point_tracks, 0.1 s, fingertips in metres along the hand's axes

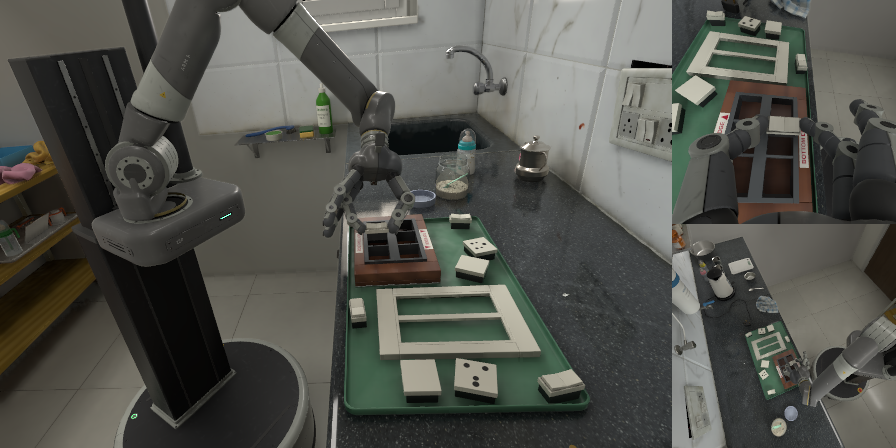R 81 -1 771, -2 92 -38, -100 0 4, 40, tips 0 -33 176, 30 94 176, 0 30 178, -30 98 175. Base. Camera 444, -9 -88 -46
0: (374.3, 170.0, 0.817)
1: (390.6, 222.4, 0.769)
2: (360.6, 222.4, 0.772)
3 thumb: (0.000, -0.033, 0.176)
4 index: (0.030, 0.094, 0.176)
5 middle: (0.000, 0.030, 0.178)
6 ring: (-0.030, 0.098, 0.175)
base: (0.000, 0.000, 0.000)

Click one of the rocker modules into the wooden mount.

0: (374.8, 169.9, 0.817)
1: (387.4, 222.4, 0.771)
2: (364.7, 222.4, 0.773)
3 thumb: (0.000, -0.016, 0.170)
5 middle: (0.000, 0.003, 0.168)
6 ring: (-0.030, 0.098, 0.176)
